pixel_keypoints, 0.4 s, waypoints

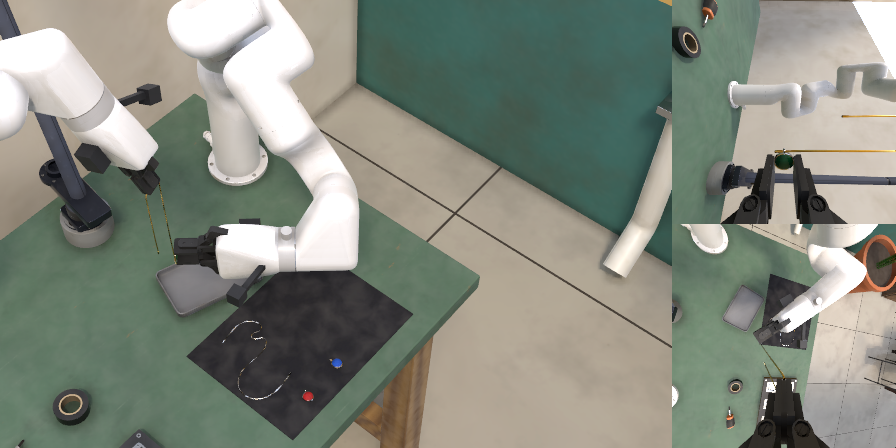R -285 -69 1542, 36 58 74, 82 18 -54, 0. L -245 46 1744, -100 2 -1, 0 -62 -79, 19. Camera 2478, 0 -62 -78

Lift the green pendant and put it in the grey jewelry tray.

R269365509 L424530494352523495355540493
